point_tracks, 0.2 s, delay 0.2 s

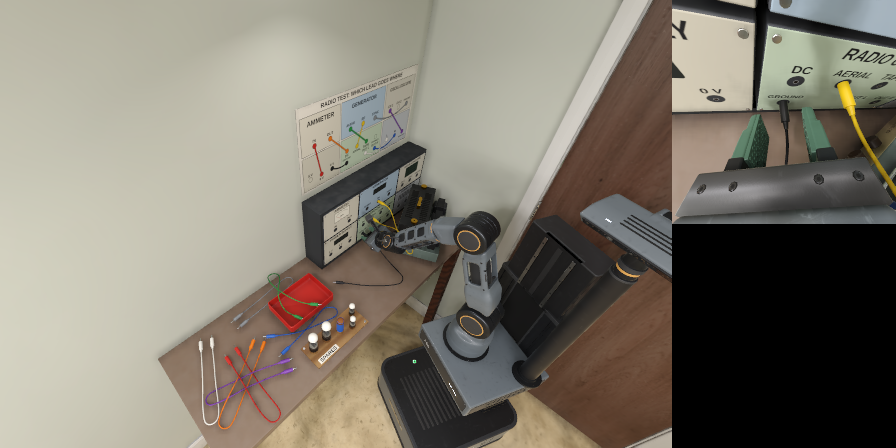R 139 48 1364, -40 -12 91, 67 -72 20, 42. Base. Camera 1039, 1 -73 -68
0: (383.5, 239.3, 1.255)
1: (363.4, 239.8, 1.358)
2: (372.9, 229.1, 1.370)
base: (0.000, 0.000, 0.000)

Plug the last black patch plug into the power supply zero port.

0: (397.6, 246.7, 1.199)
1: (375.3, 249.1, 1.300)
2: (384.3, 237.5, 1.315)
